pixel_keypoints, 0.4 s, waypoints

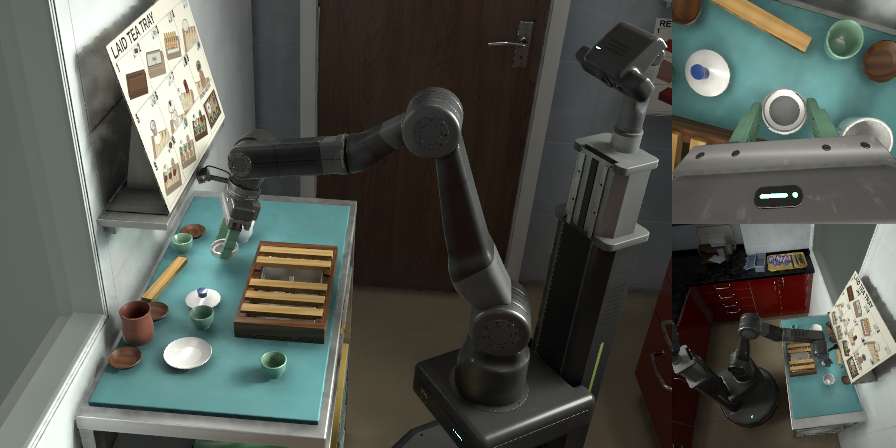R -236 44 1559, -35 84 41, -26 -51 82, 56. Base. Camera 927, 2 -85 -52

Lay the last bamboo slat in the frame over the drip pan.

R405467506390552508386526503
